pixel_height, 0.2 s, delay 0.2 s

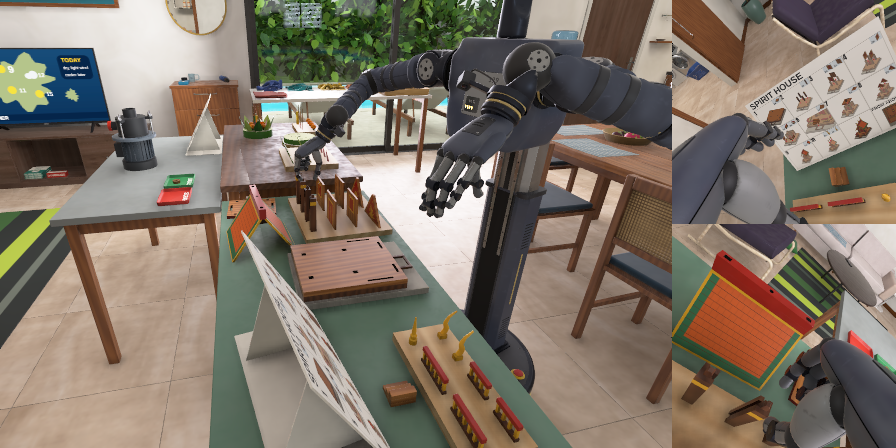R -91 450 1260, 0 100 0, -97 0 -26, 21, tips 15 22 124, 15 72 125, 6 43 75, -10 40 66, -22 39 60. L 195 246 596, 0 100 0, 85 0 52, 96, tips 15 12 123, 21 -106 124, 4 -106 125, -13 -107 122, -28 -104 102. Base. Camera 632, 0 44 90, 100 -1 0

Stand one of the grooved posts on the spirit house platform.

R307177179500500500501t500499500i500500500m500500500r500500500l501500500 L453199383500500500500 B500500500
